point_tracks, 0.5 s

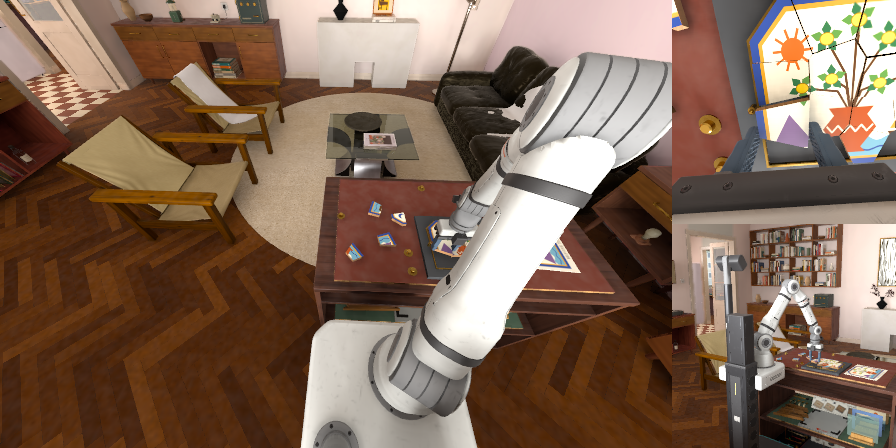R 369 77 765, 0 62 79, 100 4 -3, 57. Base. Head 3 52. Camera 1530, 0 -62 -78
0: (458.5, 224.2, 0.670)
1: (431.8, 245.2, 0.766)
2: (454.7, 246.1, 0.763)
base: (0.000, 0.000, 0.000)
head: (0.052, 0.900)

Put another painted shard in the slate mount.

0: (457.5, 225.5, 0.678)
1: (431.6, 246.2, 0.773)
2: (453.3, 247.1, 0.771)
